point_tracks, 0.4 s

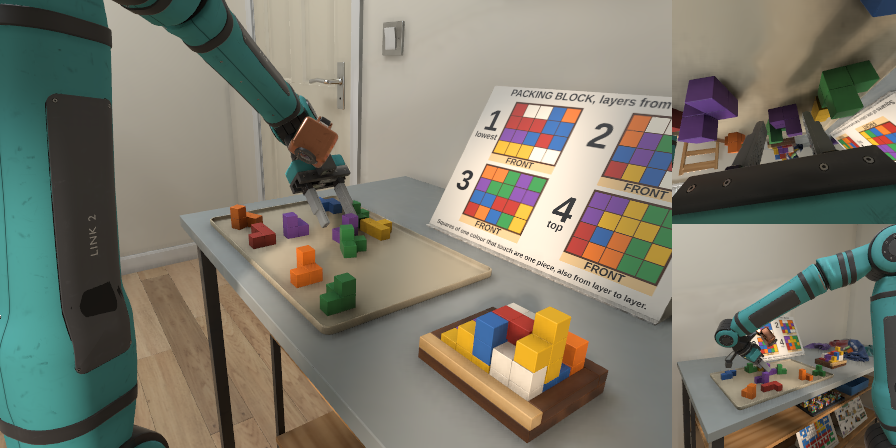R 3 -13 832, 39 87 -30, 83 -19 52, 51. Camera 321, 0 -94 -35
0: (312.1, 162.4, 0.868)
1: (320.5, 219.3, 0.813)
2: (351.9, 212.3, 0.850)

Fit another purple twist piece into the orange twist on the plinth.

0: (317.0, 173.0, 0.860)
1: (326.0, 231.3, 0.805)
2: (357.4, 223.6, 0.842)
